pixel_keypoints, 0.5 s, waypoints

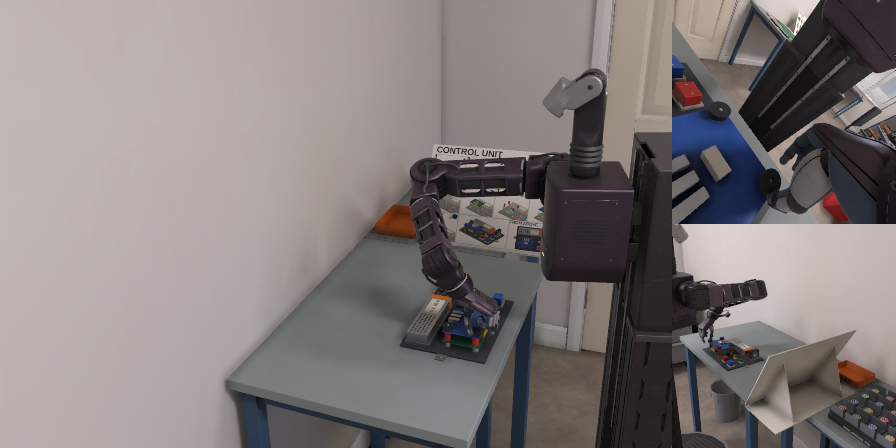R 332 242 1682, 4 91 41, 98 3 -18, 20, tips 7 15 104, 13 60 105, 6 36 63, -8 34 55, -18 33 50. Base. Camera 992, -5 -91 -41

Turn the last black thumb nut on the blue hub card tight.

R637581513628649512643650513t509506500i500500500m499500499l500500500 B500500500
